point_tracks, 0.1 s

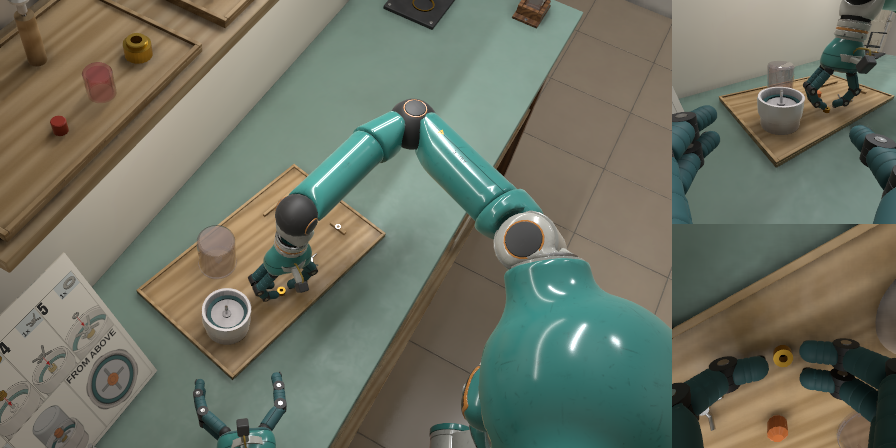R -105 126 1490, -16 60 78, -90 24 -37, 22, tips 0 -20 130, 12 19 130, -12 19 130. L -160 267 1271, -19 -71 68, 98 -11 17, 108, tips 0 63 145, 12 -62 147, -12 -62 147. Base. Camera 1321, 9 -57 -82
0: (287.7, 253.0, 1.396)
1: (290.5, 285.6, 1.498)
2: (270.5, 291.6, 1.482)
3: (0.000, -0.020, 0.130)
4: (0.012, 0.019, 0.130)
5: (-0.012, 0.019, 0.130)
10: (246.3, 451.7, 1.189)
11: (276.4, 379.7, 1.282)
12: (198.4, 390.7, 1.260)
13: (0.000, 0.063, 0.145)
14: (0.012, -0.062, 0.147)
15: (-0.012, -0.062, 0.147)
base: (0.000, 0.000, 0.000)

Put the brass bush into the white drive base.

0: (289.0, 255.1, 1.405)
1: (291.8, 287.4, 1.507)
2: (271.7, 293.4, 1.491)
10: (246.3, 451.6, 1.190)
11: (276.4, 379.6, 1.282)
12: (198.5, 390.6, 1.260)
14: (0.012, -0.062, 0.146)
15: (-0.012, -0.062, 0.146)
